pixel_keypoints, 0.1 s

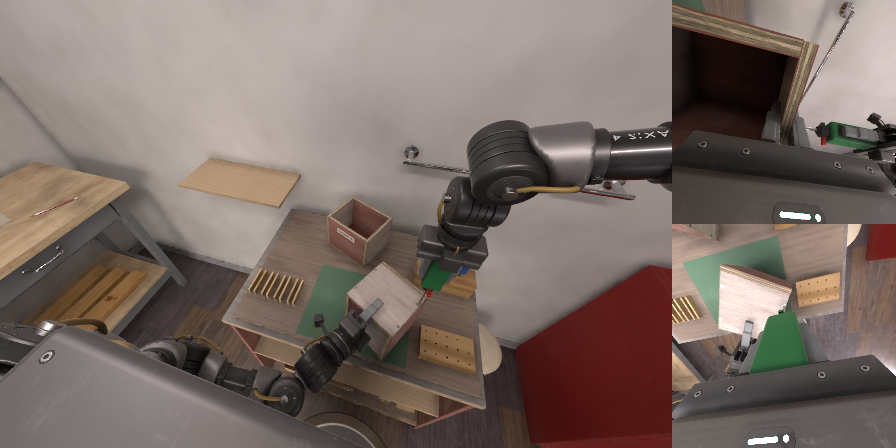R 212 108 529, 0 68 73, 96 20 -19, 42. L 108 212 641, 73 -50 47, 0 -69 -73, 11. Base. Camera 805, 0 -69 -72

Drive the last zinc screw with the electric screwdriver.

R615525520584572515608580519 L508669504541617509540622497 B500500500
